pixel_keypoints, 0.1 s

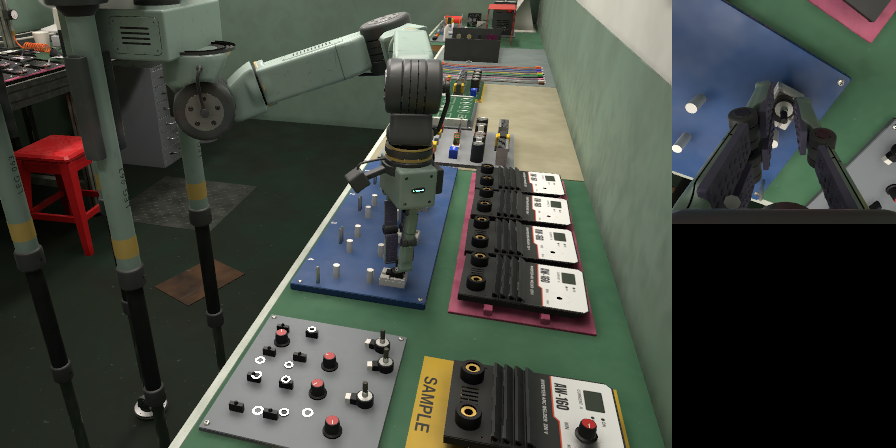R 97 46 813, 0 89 45, 23 44 -87, 16. Base. Camera 1264, 0 -89 -45

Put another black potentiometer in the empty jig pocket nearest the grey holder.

R569421493 B500500500
